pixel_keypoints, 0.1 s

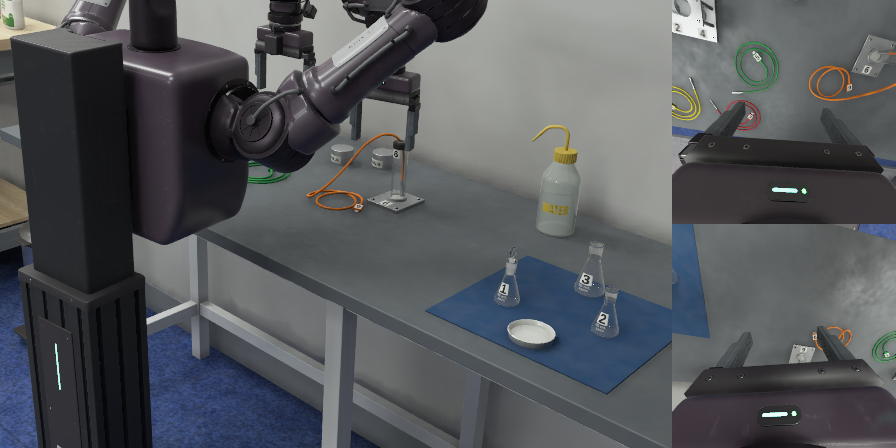R 82 -152 1612, -4 92 40, -88 -22 42, 94. L -106 -275 1850, -4 91 40, 80 27 -53, 110. Camera 709, 4 -91 -40

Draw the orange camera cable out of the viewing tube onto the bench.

R549265512574368521517359504 L447209500472306500423288500
